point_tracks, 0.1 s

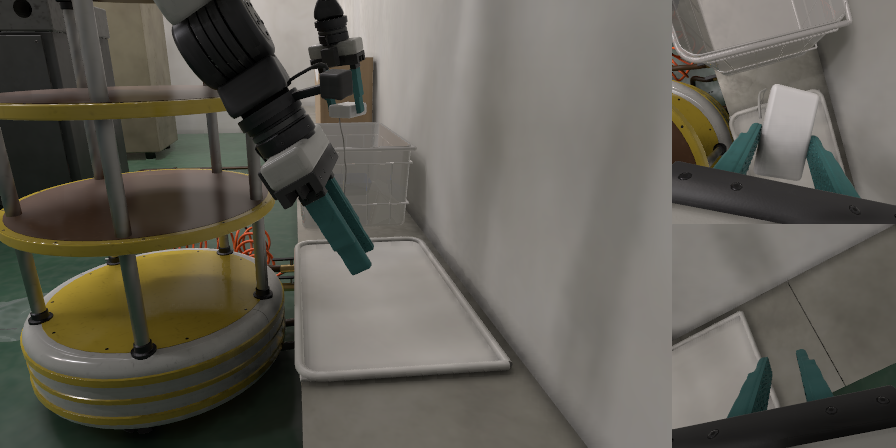R 26 32 516, 51 81 29, -14 41 -90, 32. L 23 -264 1034, 18 87 46, 90 4 -43, 56. Camera 450, -1 -94 -33
0: (301.5, 161.6, 0.482)
1: (359.7, 240.9, 0.540)
2: (355.5, 262.3, 0.493)
10: (335.5, 52.1, 0.979)
11: (360.5, 105.8, 1.018)
12: (330.1, 108.2, 1.051)

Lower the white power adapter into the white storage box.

0: (301.2, 161.8, 0.481)
1: (359.5, 241.0, 0.540)
2: (355.4, 262.5, 0.493)
10: (336.3, 44.2, 1.032)
11: (357.7, 95.4, 1.080)
12: (331.1, 98.0, 1.100)
